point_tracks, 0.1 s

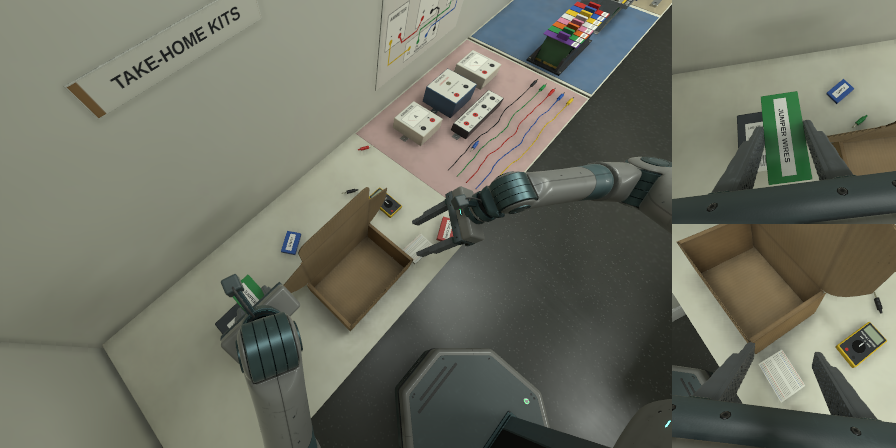R 227 35 810, -50 38 78, -1 -90 43, 81. L -170 165 632, -33 3 94, 70 -66 27, 54. Base. Camera 867, -5 -42 -90
0: (455.7, 218.6, 0.717)
1: (422.0, 253.8, 0.788)
2: (417.0, 219.3, 0.832)
10: (259.0, 316.5, 0.518)
11: (267.4, 288.9, 0.642)
12: (240.0, 314.6, 0.622)
base: (0.000, 0.000, 0.000)

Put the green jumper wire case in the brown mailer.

0: (456.3, 212.8, 0.733)
1: (428.8, 252.3, 0.799)
2: (416.1, 219.3, 0.843)
10: (290.8, 324.2, 0.487)
11: (293.2, 294.5, 0.610)
12: (266.4, 320.4, 0.591)
